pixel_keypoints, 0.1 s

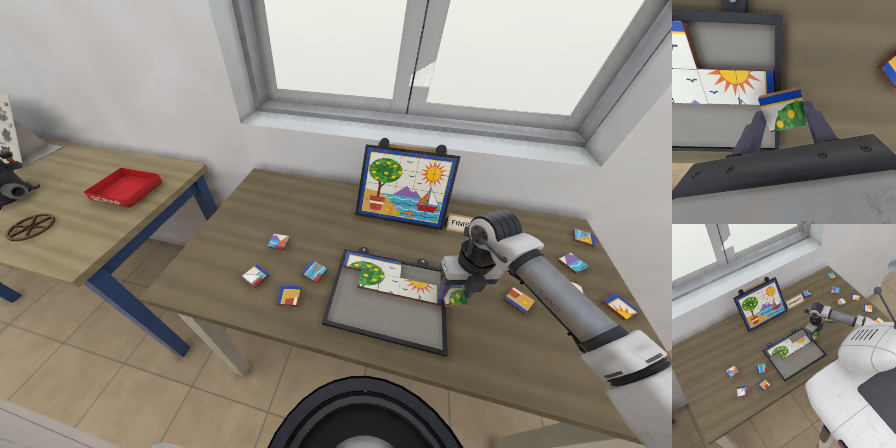R 292 169 628, 1 70 71, 100 -1 0, 54. Base. Camera 634, 0 -70 -71

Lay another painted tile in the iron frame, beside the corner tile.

R607548523581596510604587530 B500500500
